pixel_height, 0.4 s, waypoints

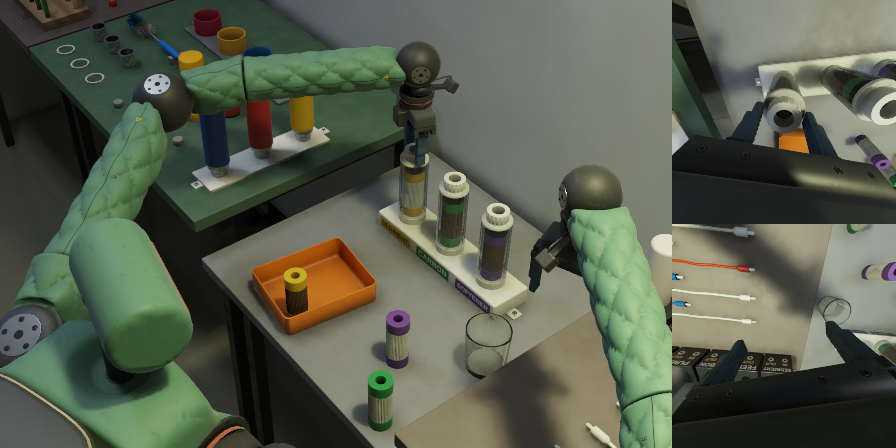R 346 1059 1054, 0 100 0, -81 0 58, 110. L 140 1168 1604, 0 100 0, 29 0 -96, 55. Camera 1292, -1 65 76, 100 2 0

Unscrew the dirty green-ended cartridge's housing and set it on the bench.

R569297233500500500500 L414148128500504500505
